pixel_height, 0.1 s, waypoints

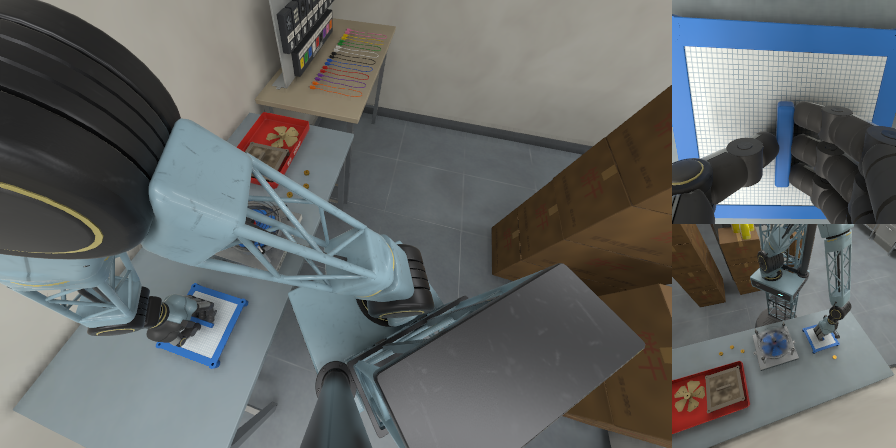R -428 755 78, 1 100 3, 28 -3 96, 8, tips 0 -16 175, 30 15 177, 0 15 178, -30 15 177. Camera 804, 0 87 49, 100 0 0

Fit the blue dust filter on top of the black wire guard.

R196320056501499500492t500519492i500490497m500489497r500490497
